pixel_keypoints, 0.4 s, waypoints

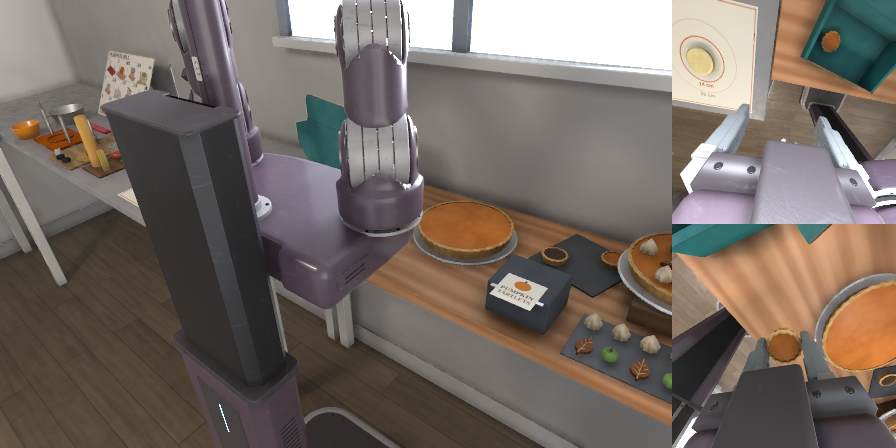R 99 -54 1099, 10 84 53, 89 -32 33, 46. L -286 -277 1228, 8 84 53, 75 30 -59, 94. Base. Camera 675, -9 -84 -53

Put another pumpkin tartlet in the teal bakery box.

R492371585486443583507433579 L379269500403344500376334500
